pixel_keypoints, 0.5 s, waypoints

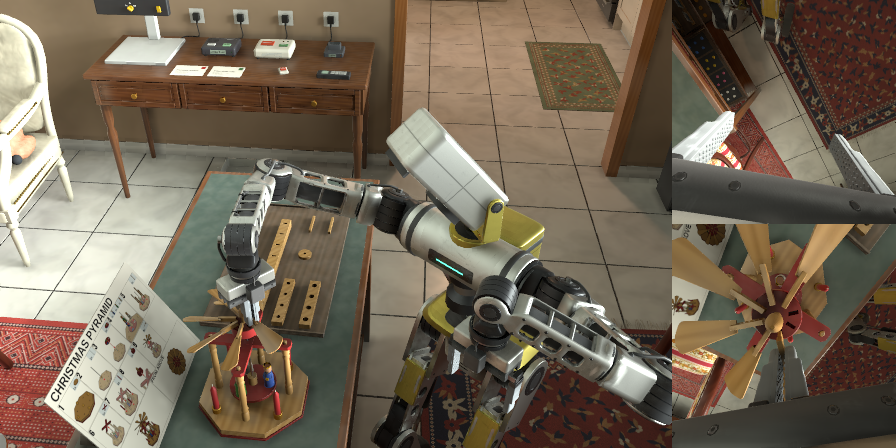R -180 199 1413, 3 81 58, 79 -37 48, 5. L 258 287 1188, 2 80 60, 69 43 -59, 110. Base. Camera 2097, -2 -80 -60

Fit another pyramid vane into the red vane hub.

R408580508412649508419643505 L650668500 B500500500
